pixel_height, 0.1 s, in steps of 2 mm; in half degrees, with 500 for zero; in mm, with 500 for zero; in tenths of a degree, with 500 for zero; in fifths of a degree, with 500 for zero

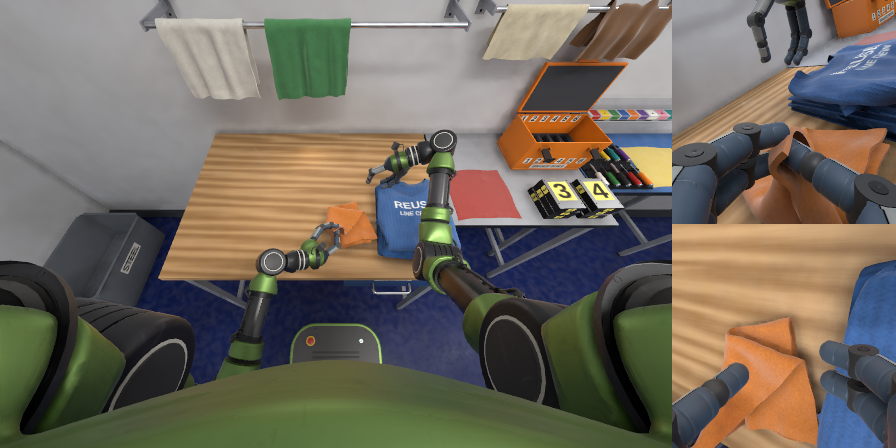R 148 627 534, -47 88 8, 88 45 17, 49, tips 0 -34 145, 12 33 146, -12 33 146. L -2 650 352, 58 14 80, 68 45 -57, 0, tips 0 4 141, 12 -5 144, -12 -7 144. Base. Head 0 60. Camera 1598, 0 87 50, 100 0 0

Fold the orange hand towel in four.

R376181486500500500501t500499500i500500500m500500500 L342224474499501522500t500477485i500519490m500520489 B500500500
